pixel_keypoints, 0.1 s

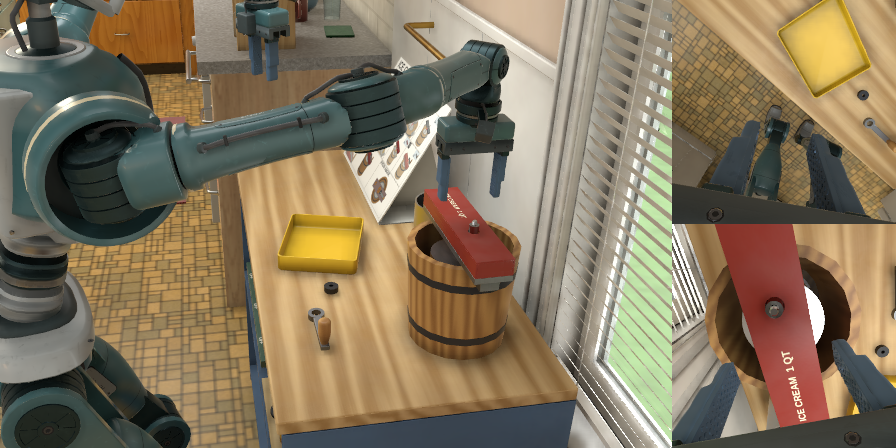R 214 -54 1213, -2 88 47, -98 8 -18, 78. L -136 -291 1435, 0 88 47, 63 36 -69, 40. Base. Camera 786, 1 -89 -46

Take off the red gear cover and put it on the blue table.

R638343500659446500602453501 L425175500
